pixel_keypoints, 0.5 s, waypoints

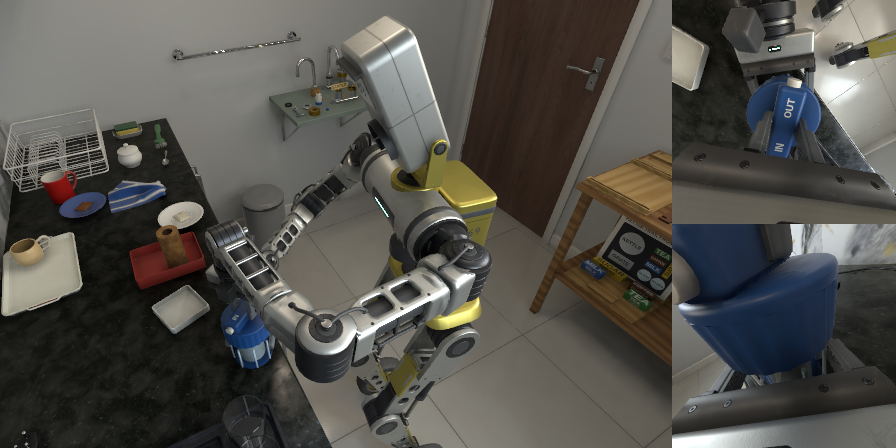R -201 275 957, -5 81 -58, -100 -3 6, 90. L -202 189 895, 2 77 64, 91 25 -33, 31. Base. Camera 872, -1 -77 -64

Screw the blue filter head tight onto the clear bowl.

R417603501436670506393674495 L399572503405641494410617511 B500500500
